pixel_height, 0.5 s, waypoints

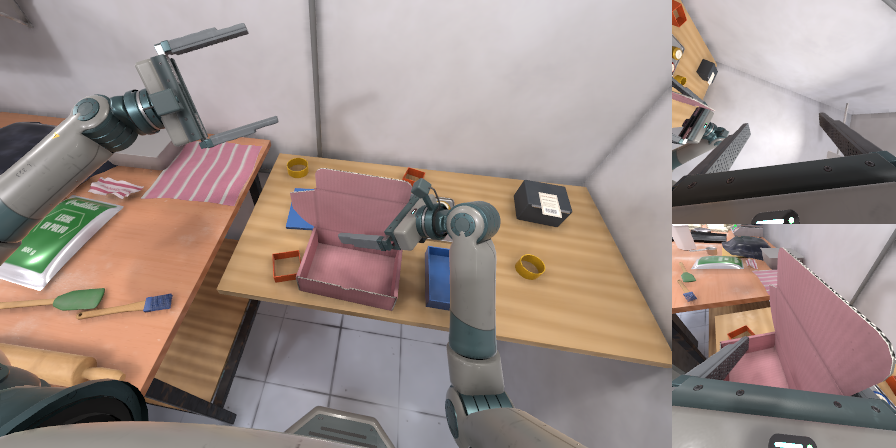R 62 534 441, -67 56 49, 60 3 80, 128. L -133 227 494, 95 -18 25, -27 -85 45, 128. Base. Head 10 51. Camera 706, 0 78 63, 100 0 0

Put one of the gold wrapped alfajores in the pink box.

R361219171500500500500 L281104430575513551500
